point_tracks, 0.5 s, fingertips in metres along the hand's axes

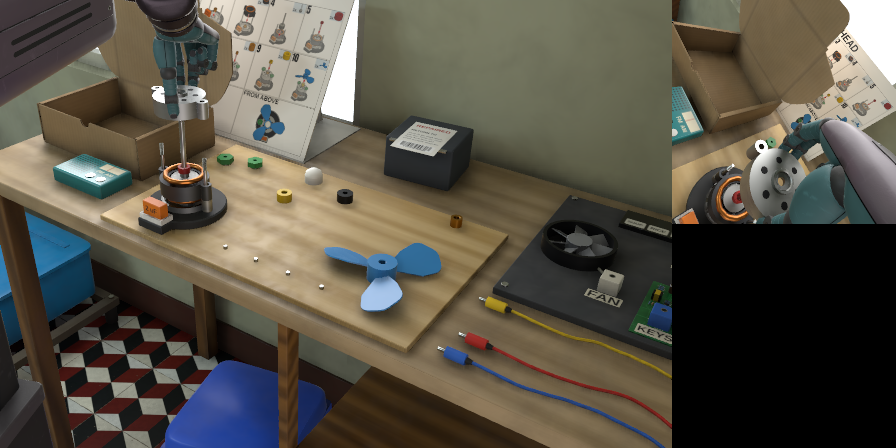R -220 -182 1046, -3 85 53, 4 -53 85, 67, tips 15 4 125, 24 86 125, 6 85 125, -10 43 56, -22 42 50. Base. Camera 583, 3 -86 -51
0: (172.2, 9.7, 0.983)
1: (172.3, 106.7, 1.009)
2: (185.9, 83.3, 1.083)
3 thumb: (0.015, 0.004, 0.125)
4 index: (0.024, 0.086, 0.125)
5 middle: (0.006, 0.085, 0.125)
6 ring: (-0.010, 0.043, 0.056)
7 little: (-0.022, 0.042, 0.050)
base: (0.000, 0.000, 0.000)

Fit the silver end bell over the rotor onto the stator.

0: (171.8, 15.5, 0.986)
1: (173.0, 109.8, 1.019)
2: (184.7, 90.3, 1.080)
3 thumb: (0.015, 0.026, 0.124)
4 index: (0.023, 0.075, 0.125)
5 middle: (0.006, 0.074, 0.123)
6 ring: (-0.010, 0.044, 0.056)
7 little: (-0.021, 0.041, 0.051)
